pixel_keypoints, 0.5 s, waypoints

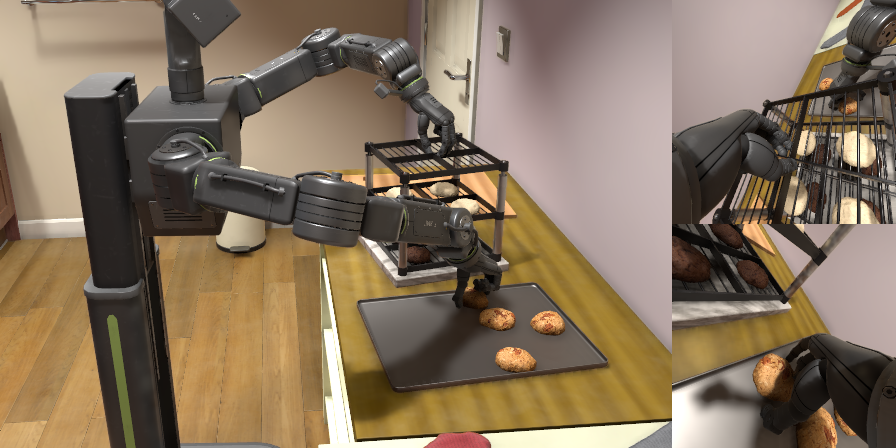R 257 139 1387, 1 92 39, 78 -25 58, 43, tips 13 1 100, 13 77 100, 6 37 62, -9 34 55, -18 33 50. L 200 -146 1502, 2 92 39, -88 -17 45, 10, tips 12 -29 104, 20 -52 105, 6 -51 105, -9 -36 47, -17 -33 46. Camera 1551, -1 -92 -39

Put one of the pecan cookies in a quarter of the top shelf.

R640523500625617502646603499t500501500m500500500r500500500l500499499 L599310502592396501602398504t501488496i499505498m499506497r500501500l501500500
